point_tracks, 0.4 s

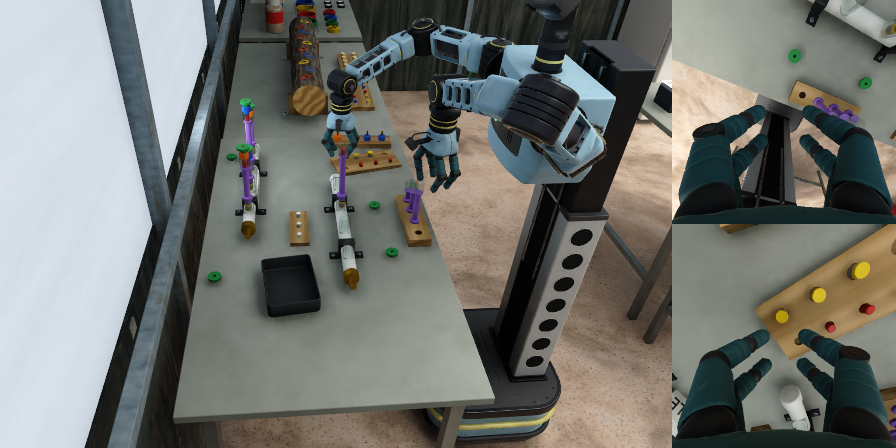R 14 -229 1681, -2 80 60, 98 14 -15, 29, tips 19 -22 131, 19 23 131, -19 22 131, -19 -22 131. L 228 -104 1262, -3 79 61, -46 -55 70, 37, tips 19 27 131, 19 -27 131, -19 -26 131, -19 26 131. Base. Camera 904, 2 -79 -61
0: (340.4, 114.1, 1.609)
1: (331.7, 148.7, 1.685)
2: (347.1, 150.5, 1.677)
3: (0.019, -0.022, 0.131)
4: (0.019, 0.023, 0.131)
5: (-0.019, 0.022, 0.131)
6: (-0.019, -0.022, 0.131)
10: (440.2, 132.5, 1.189)
11: (425.8, 172.6, 1.282)
12: (440.0, 184.6, 1.242)
13: (0.019, 0.027, 0.131)
14: (0.019, -0.027, 0.131)
15: (-0.019, -0.026, 0.131)
16: (-0.019, 0.026, 0.131)
base: (0.000, 0.000, 0.000)

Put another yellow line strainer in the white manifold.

0: (340.3, 117.1, 1.628)
1: (331.6, 151.1, 1.704)
2: (347.0, 152.8, 1.697)
5: (-0.019, 0.023, 0.131)
10: (440.2, 132.5, 1.189)
11: (425.7, 172.6, 1.282)
12: (440.0, 184.7, 1.242)
13: (0.019, 0.026, 0.131)
